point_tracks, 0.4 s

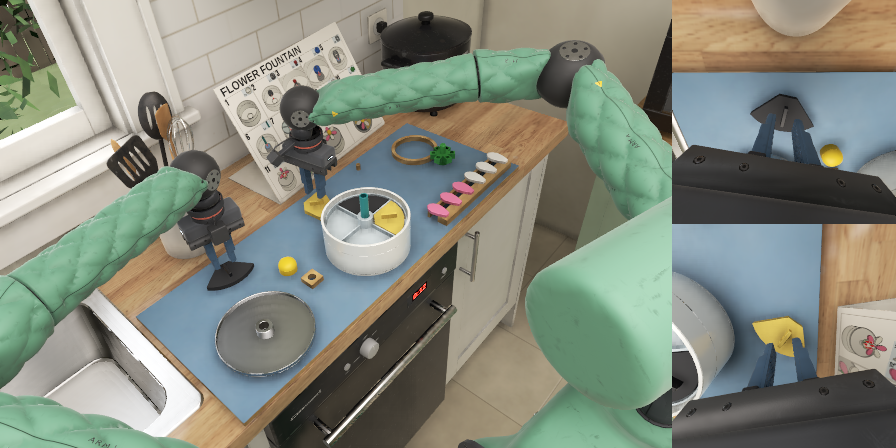R -47 -77 1193, 10 74 67, -81 -33 48, 24. L -226 70 1063, 10 74 66, 83 -43 35, 24. Camera 799, -10 -74 -67
0: (306.8, 144.3, 1.113)
1: (321.8, 191.9, 1.183)
2: (306.2, 186.0, 1.204)
10: (206.9, 212.5, 0.983)
11: (232.3, 252.8, 1.070)
12: (212.4, 262.7, 1.055)

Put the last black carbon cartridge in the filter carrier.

0: (307.1, 149.1, 1.122)
1: (316.6, 198.9, 1.185)
2: (312.2, 187.5, 1.218)
10: (206.8, 212.4, 0.983)
11: (232.2, 252.7, 1.070)
12: (212.3, 262.6, 1.055)
